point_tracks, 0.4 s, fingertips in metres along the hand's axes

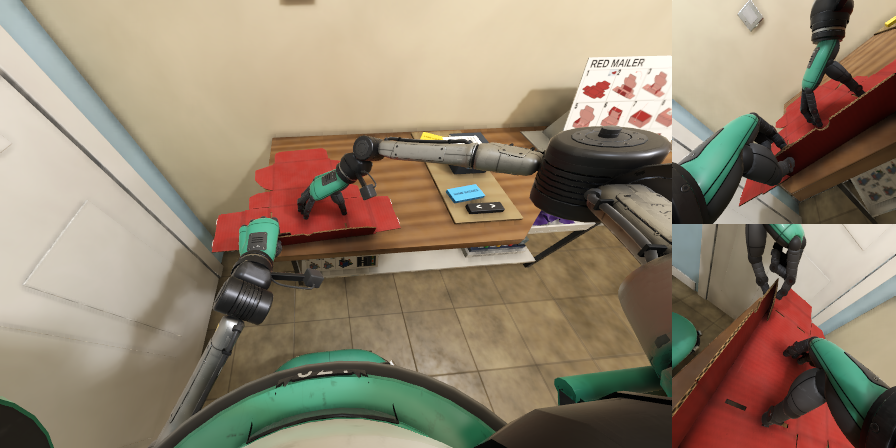R -31 -31 628, -1 57 82, -100 7 -6, 96, tips 15 -7 124, 21 101 125, 3 108 125, -13 102 122, -28 101 104. L -140 34 532, -6 14 99, 10 99 -14, 1, tips 16 -36 123, 16 -60 124, 7 -45 63, -9 -42 56, -22 -42 51. Base. Head -6 49. Camera 1327, 1 -59 -81
0: (322.6, 180.9, 0.529)
1: (344.6, 210.6, 0.631)
2: (303.3, 213.3, 0.624)
3 thumb: (0.015, -0.007, 0.124)
4 index: (0.021, 0.101, 0.125)
5 middle: (0.003, 0.108, 0.125)
6 ring: (-0.013, 0.102, 0.122)
7 little: (-0.028, 0.101, 0.104)
10: (263.2, 232.4, 0.414)
11: (276.2, 242.0, 0.531)
12: (275.7, 233.0, 0.534)
13 thumb: (0.016, -0.036, 0.123)
14 index: (0.016, -0.060, 0.124)
15 middle: (0.007, -0.045, 0.063)
16 ring: (-0.009, -0.042, 0.056)
17 little: (-0.022, -0.042, 0.051)
base: (0.000, 0.000, 0.000)
head: (-0.098, 0.861)

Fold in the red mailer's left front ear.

0: (321.5, 184.5, 0.537)
1: (341.2, 213.4, 0.636)
2: (308.3, 216.5, 0.633)
3 thumb: (0.015, 0.006, 0.127)
4 index: (0.021, 0.094, 0.127)
5 middle: (0.004, 0.103, 0.126)
10: (245.0, 228.4, 0.401)
11: (262.7, 242.8, 0.517)
12: (261.8, 226.5, 0.523)
13 thumb: (0.015, -0.022, 0.123)
14 index: (0.016, -0.074, 0.125)
15 middle: (0.007, -0.044, 0.069)
16 ring: (-0.009, -0.041, 0.062)
17 little: (-0.022, -0.040, 0.055)
